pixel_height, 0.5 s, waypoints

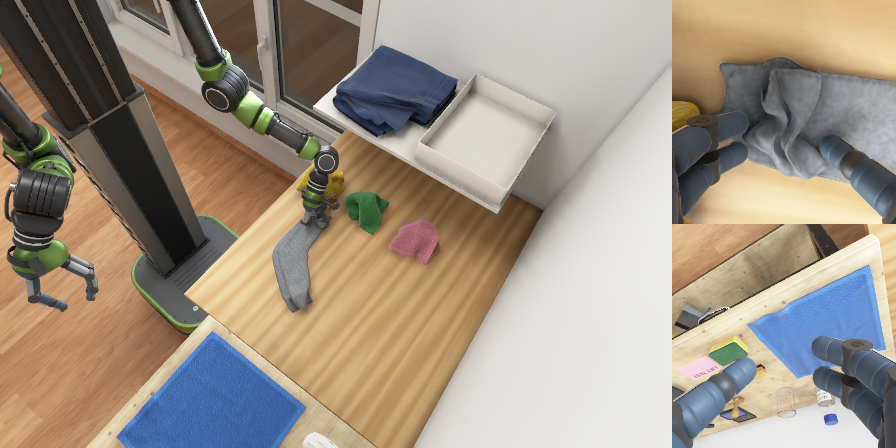R -485 840 318, 24 91 -34, 86 -4 51, 37, tips 0 -27 146, 12 27 146, -12 27 146. L -12 1210 758, 0 100 0, -50 0 -86, 48, tips 0 33 145, 12 -32 146, -12 -32 146. Base. Camera 1241, 4 85 52, 100 -5 0

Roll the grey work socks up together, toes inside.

R074297401t500500500i500500500m500500500 L313218021500500500499t500500500i500500500m500500500 B500500500
